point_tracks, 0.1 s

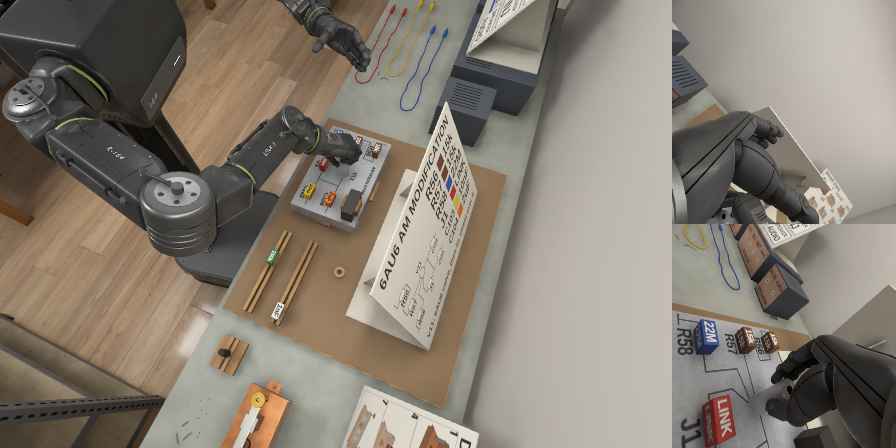R 21 -153 859, 18 44 88, 94 -33 -2, 17, tips 12 21 104, 20 49 105, 5 54 105, -9 36 47, -18 35 43. L 11 -336 697, -6 85 -52, -98 -14 -11, 81, tips 13 10 103, 18 -89 104, 3 -89 105, -11 -90 102, -24 -88 86. Base. Camera 820, -2 -41 -91
0: (334.8, 126.1, 0.753)
1: (336.3, 162.4, 0.859)
2: (350.8, 157.3, 0.858)
3: (0.012, 0.021, 0.104)
4: (0.020, 0.049, 0.105)
5: (0.005, 0.054, 0.105)
6: (-0.009, 0.036, 0.047)
7: (-0.018, 0.035, 0.043)
10: (343.6, 19.0, 0.759)
11: (315.1, 47.6, 0.692)
12: (365.2, 57.6, 0.703)
13: (0.013, 0.010, 0.103)
14: (0.018, -0.089, 0.104)
15: (0.003, -0.089, 0.105)
16: (-0.011, -0.090, 0.102)
17: (-0.024, -0.088, 0.086)
base: (0.000, 0.000, 0.000)

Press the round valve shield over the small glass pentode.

0: (334.7, 125.8, 0.753)
1: (339.1, 161.2, 0.859)
2: (347.8, 158.1, 0.859)
3: (0.012, 0.026, 0.103)
4: (0.019, 0.048, 0.104)
5: (0.005, 0.050, 0.103)
6: (-0.009, 0.037, 0.047)
10: (343.5, 18.9, 0.759)
11: (315.1, 47.6, 0.691)
12: (365.2, 57.6, 0.703)
